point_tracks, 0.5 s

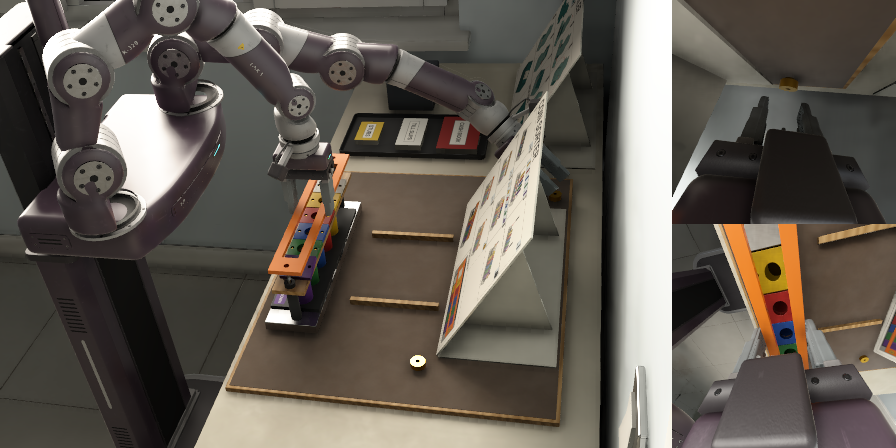R -45 -34 1575, 12 79 60, 96 5 -26, 57. L 430 -85 1707, 71 71 -4, 58 -55 60, 43. Base. Camera 1071, -12 -79 -60
0: (300.5, 148.6, 1.503)
1: (289.9, 203.5, 1.585)
2: (330.8, 205.3, 1.565)
10: (510.4, 136.8, 1.712)
11: (561.0, 171.5, 1.726)
12: (547.1, 188.1, 1.688)
base: (0.000, 0.000, 0.000)

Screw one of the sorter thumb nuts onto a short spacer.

0: (302.1, 158.4, 1.516)
1: (293.5, 212.4, 1.597)
2: (329.8, 214.2, 1.579)
10: (510.5, 147.4, 1.728)
11: (560.6, 181.7, 1.742)
12: (546.9, 198.4, 1.704)
